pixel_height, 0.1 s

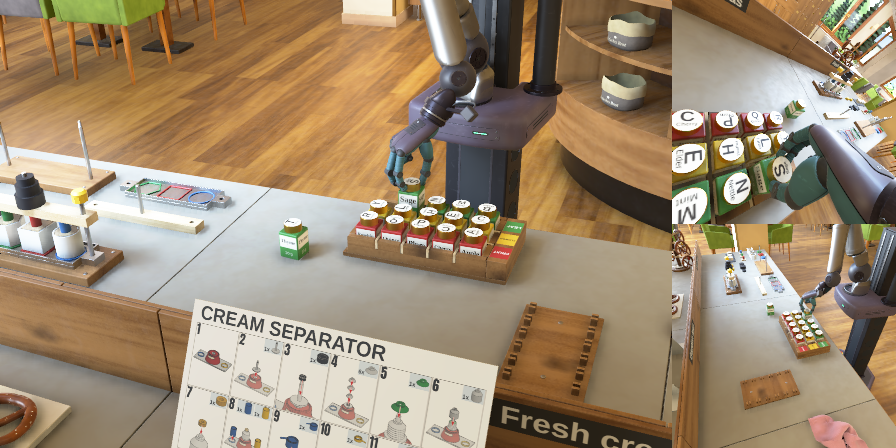R 127 760 1564, 0 100 1, -93 0 -36, 31, tips 15 23 124, 24 68 125, 6 68 125, -10 43 56, -22 42 51. Base. Camera 881, -2 48 88, 100 5 0

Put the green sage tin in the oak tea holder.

R411191098500500500485t501515497i499493498m500494498r500500500l500500500 B500500500
